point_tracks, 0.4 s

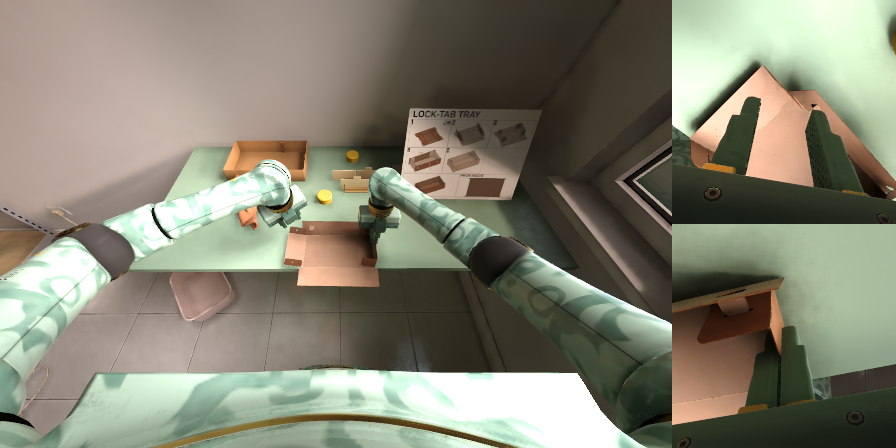R 119 48 701, -2 71 70, 100 2 0, 0. L -132 -13 649, 1 34 94, 83 -53 18, 36. Base. Head 0 54. Camera 1393, 0 -58 -81
0: (378.9, 209.5, 0.616)
1: (369.8, 238.3, 0.701)
2: (376.1, 238.4, 0.701)
10: (279.4, 200.8, 0.536)
11: (297.8, 213.6, 0.654)
12: (281.1, 223.8, 0.644)
base: (0.000, 0.000, 0.000)
head: (0.001, 0.948)

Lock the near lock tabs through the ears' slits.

0: (378.8, 209.5, 0.616)
1: (369.7, 238.3, 0.701)
2: (376.1, 238.5, 0.701)
10: (283.4, 193.2, 0.546)
11: (300.8, 209.0, 0.662)
12: (287.4, 222.4, 0.646)
